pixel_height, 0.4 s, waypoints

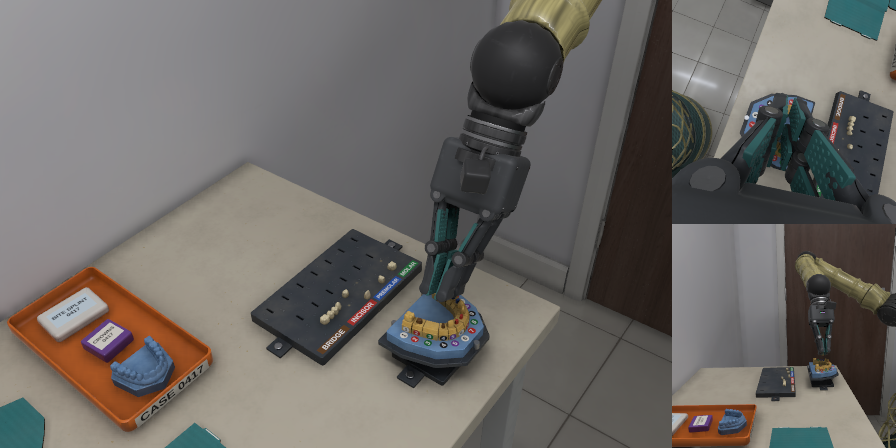R 86 517 531, -32 86 -40, -80 -1 60, 6. Base. Camera 635, -4 63 77, 100 6 0

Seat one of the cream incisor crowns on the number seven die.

R457296108499488500498 B500500500
